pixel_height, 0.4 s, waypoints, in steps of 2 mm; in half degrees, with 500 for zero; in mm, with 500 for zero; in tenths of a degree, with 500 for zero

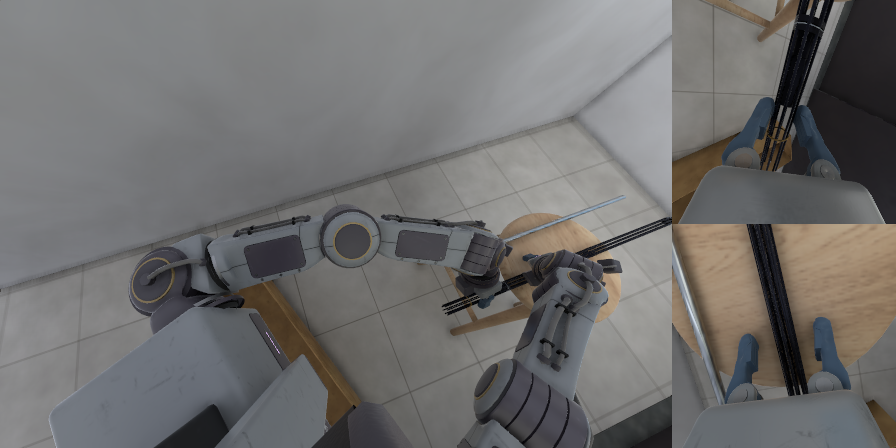R 502 557 89, 48 87 13, 33 -4 -94, 62. L 336 558 34, 36 84 -41, 28 -52 -81, 22. Base. Camera 1026, 0 93 36, 100 0 0

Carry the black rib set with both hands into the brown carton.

R539272235 L430313234499499500479 B500500500
